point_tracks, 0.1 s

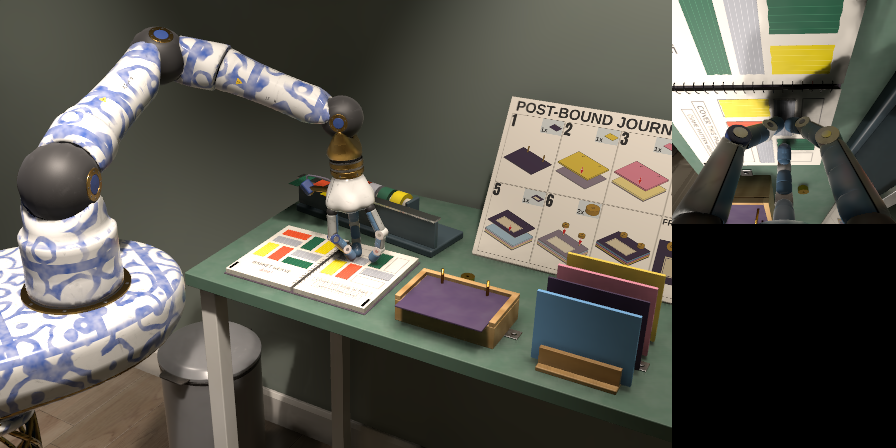R 36 49 1594, 10 92 38, 88 -26 40, 19, tips 0 -8 147, 7 6 148, -30 18 147. Base. Camera 762, -1 -90 -43
0: (348.2, 188.4, 1.549)
1: (345.3, 253.3, 1.586)
2: (363.9, 247.4, 1.602)
3: (0.000, -0.008, 0.147)
4: (0.007, 0.006, 0.148)
5: (-0.030, 0.018, 0.147)
base: (0.000, 0.000, 0.000)

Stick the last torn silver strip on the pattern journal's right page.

0: (347.5, 185.3, 1.548)
1: (341.1, 249.6, 1.588)
2: (360.4, 244.2, 1.605)
4: (0.007, 0.004, 0.147)
5: (-0.032, 0.018, 0.147)
